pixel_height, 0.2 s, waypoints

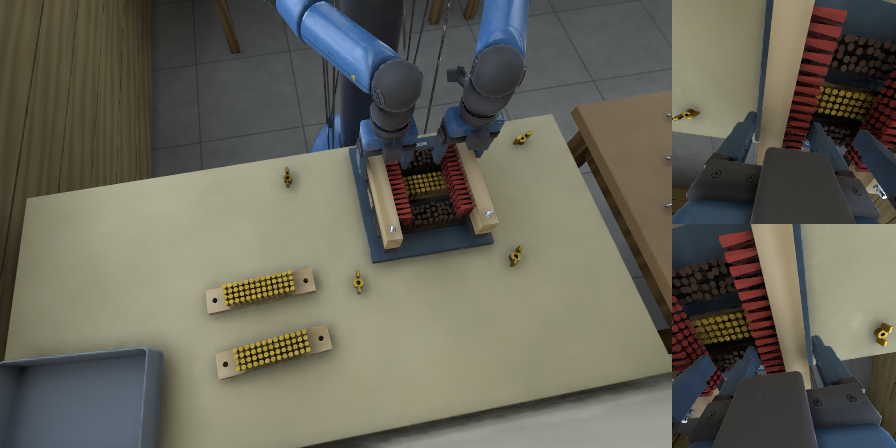R 85 689 420, 0 100 0, -99 0 -16, 76. L 239 689 446, 0 100 0, -99 0 -16, 75. Base. Camera 789, -1 92 39, 100 1 0

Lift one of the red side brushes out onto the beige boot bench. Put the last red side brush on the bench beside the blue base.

R382163100500500500472 L457151100500500500473 B500500500
